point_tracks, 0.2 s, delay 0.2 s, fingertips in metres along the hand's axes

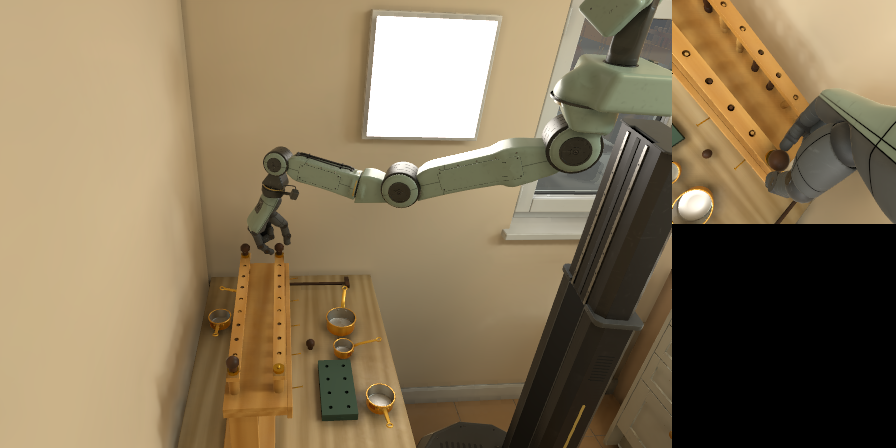R -173 63 1451, 36 71 61, -86 51 -9, 19, tips 20 29 149, 20 83 150, 8 52 89, -13 48 79. Base. Camera 1147, 5 -86 -51
0: (258.6, 215.2, 1.378)
1: (282.7, 240.8, 1.452)
2: (271.3, 247.5, 1.449)
3 thumb: (0.020, 0.029, 0.149)
4 index: (0.020, 0.083, 0.150)
5 middle: (0.008, 0.052, 0.089)
6 ring: (-0.013, 0.048, 0.079)
base: (0.000, 0.000, 0.000)

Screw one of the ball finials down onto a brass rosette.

0: (265.0, 220.4, 1.355)
1: (280.7, 239.8, 1.457)
2: (273.5, 249.7, 1.440)
3 thumb: (0.019, 0.029, 0.149)
